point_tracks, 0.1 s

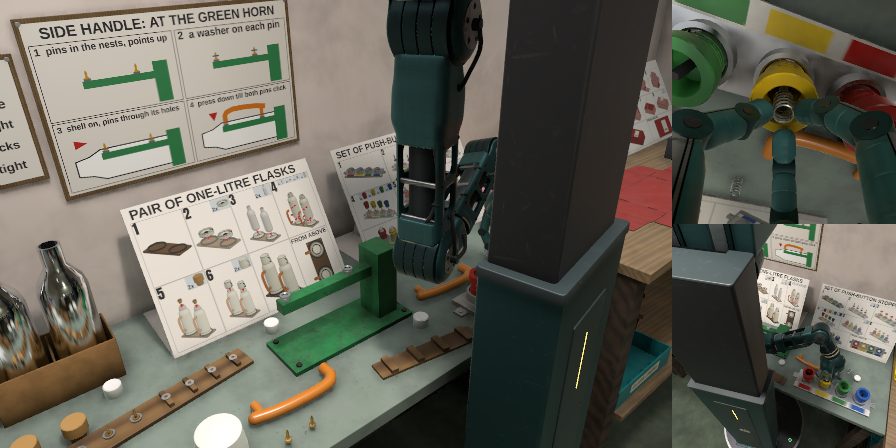R 359 62 1107, 6 90 44, -91 23 -35, 17, tips 0 -18 152, 15 9 153, -13 7 151. Base. Camera 1391, -5 -90 -44
0: (508.2, 200.6, 1.054)
1: (509.7, 249.8, 1.114)
2: (496.1, 254.1, 1.101)
3: (0.000, -0.018, 0.152)
4: (0.015, 0.009, 0.153)
5: (-0.013, 0.007, 0.151)
base: (0.000, 0.000, 0.000)

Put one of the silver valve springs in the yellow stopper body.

0: (508.1, 200.7, 1.054)
1: (510.3, 249.7, 1.114)
2: (495.4, 254.4, 1.100)
3: (0.000, -0.020, 0.152)
4: (0.017, 0.010, 0.153)
5: (-0.015, 0.008, 0.151)
